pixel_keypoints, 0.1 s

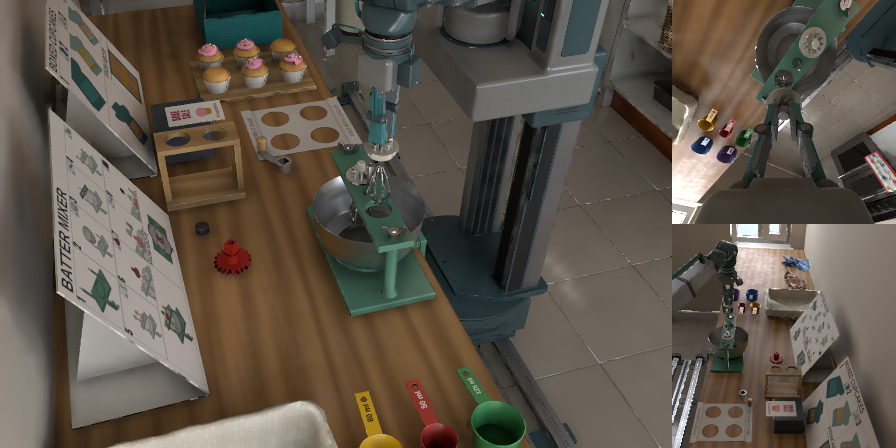R 68 -139 1075, -1 76 65, 55 -54 64, 13. Base. Camera 885, 1 -76 -65

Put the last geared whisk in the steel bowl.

R549252502540367504550355500 B500500500
